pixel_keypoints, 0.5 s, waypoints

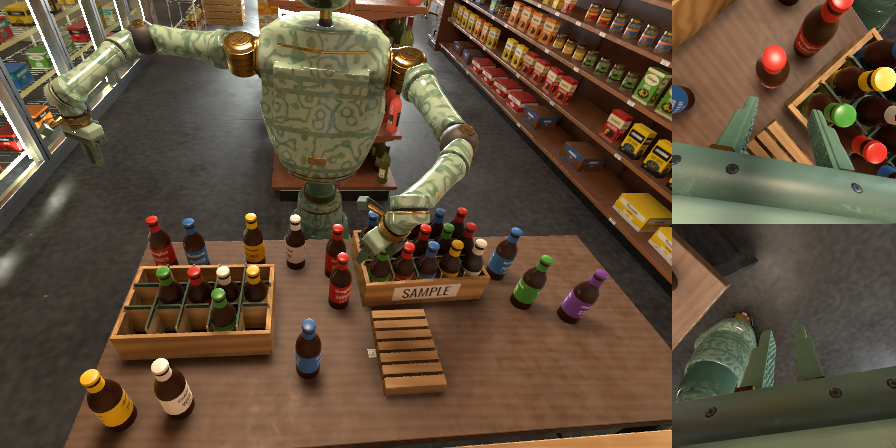R -725 -192 1109, -5 74 67, -91 -32 27, 20. L 81 71 905, -32 48 82, 73 -43 54, 52. Base. Camera 898, 6 -75 -66

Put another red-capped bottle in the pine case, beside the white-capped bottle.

R301375468325430478301428464 L599437556589479540580503531 B500500500
